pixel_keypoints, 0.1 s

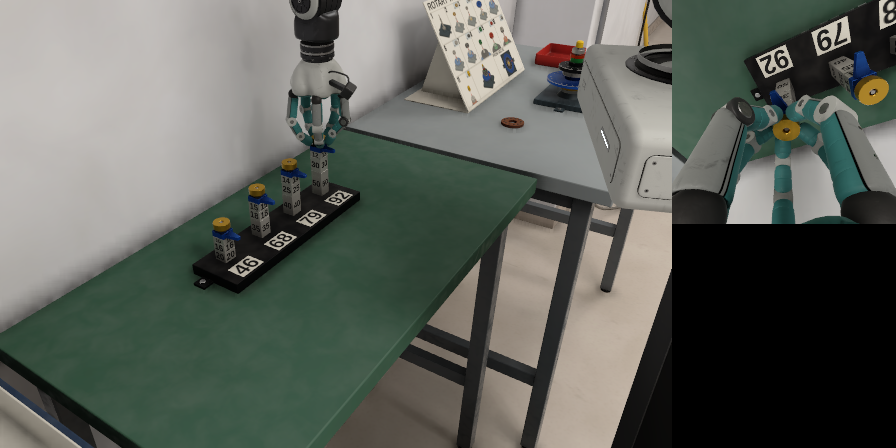R -30 -164 1138, 2 85 53, -93 -18 31, 23, tips 0 -16 146, 17 -6 146, 13 18 146, -13 16 146, -16 -6 146. Base. Camera 599, -2 -85 -53

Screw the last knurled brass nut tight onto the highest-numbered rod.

R480275498487371496477366500t500510494i484507491m489484491r513489492l516506490 B500500500
